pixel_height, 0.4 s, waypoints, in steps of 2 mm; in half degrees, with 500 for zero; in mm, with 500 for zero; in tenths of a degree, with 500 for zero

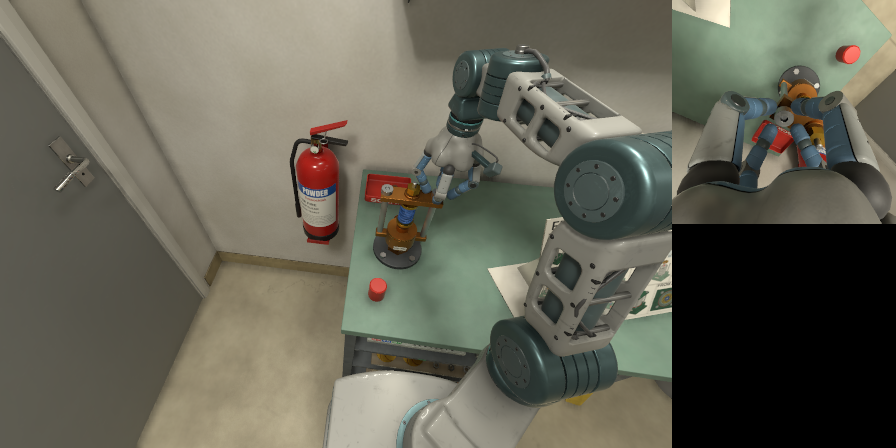R 236 489 497, 0 100 0, -94 0 35, 34, tips 0 -26 157, 26 0 157, 0 26 157, -27 0 157. Base. Camera 1559, 0 78 63, 100 0 0

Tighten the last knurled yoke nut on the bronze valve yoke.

R438189535500392500492t500504500i496500500m500495500r505500500 B500500500
